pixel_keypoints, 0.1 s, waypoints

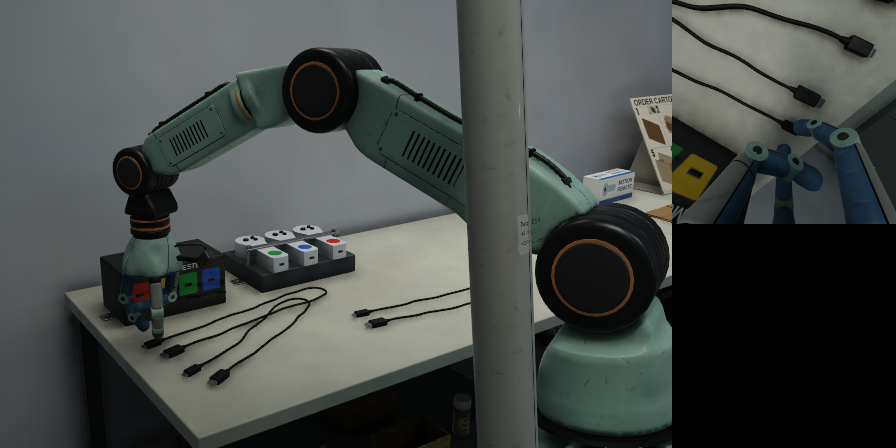R -285 158 1170, -1 96 28, -68 20 -70, 31, tips 0 28 103, 18 10 146, -18 10 146. Base. Camera 525, 1 -96 -29

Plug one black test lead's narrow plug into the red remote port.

R320548504336648503311661506t500500500i500500501m500500501 B500500500
